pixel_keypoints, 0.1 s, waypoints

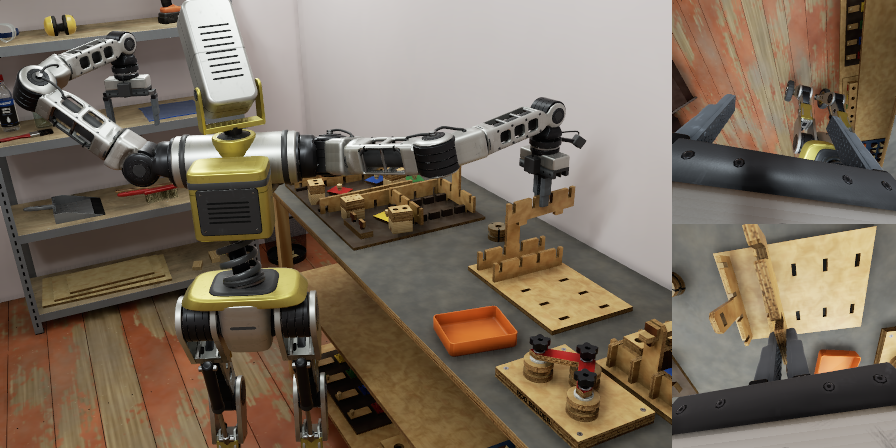R 477 -55 1633, 5 91 41, 46 34 -82, 8. L -547 -279 1909, 6 91 41, 100 -5 -4, 110. Base. Camera 1713, -6 -91 -41

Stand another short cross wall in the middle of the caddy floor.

R711407497704477495710482499 L292280500 B500500501
